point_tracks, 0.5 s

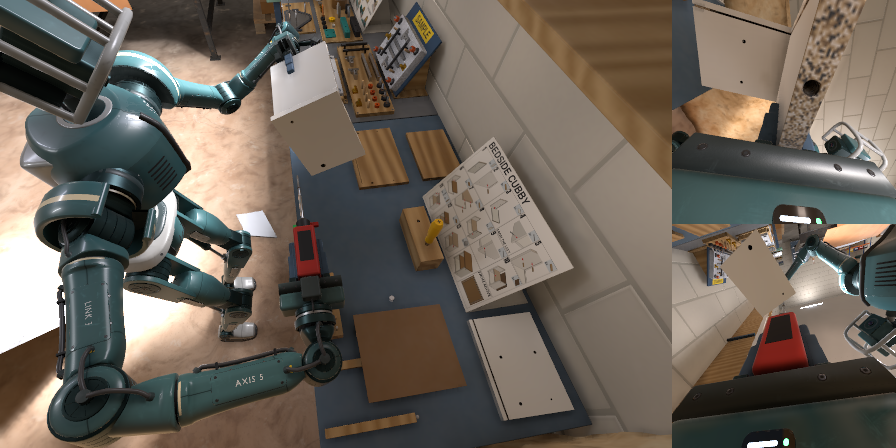R -58 47 603, -16 -84 52, -99 13 -9, 42. L -123 -430 887, 16 84 -53, -35 -45 -82, 16. Base. Camera 1712, 1 -53 -85
0: (312.6, 308.1, 0.541)
1: (320.9, 245.2, 0.606)
2: (289.2, 249.6, 0.600)
10: (288.5, 49.7, 0.951)
11: (288.8, 67.1, 0.873)
12: (294.7, 77.7, 0.902)
base: (0.000, 0.000, 0.000)

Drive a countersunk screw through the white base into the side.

0: (311.9, 277.1, 0.573)
1: (314.6, 221.1, 0.637)
2: (294.9, 223.7, 0.633)
10: (288.4, 50.3, 0.952)
11: (289.7, 68.5, 0.877)
12: (293.1, 74.6, 0.893)
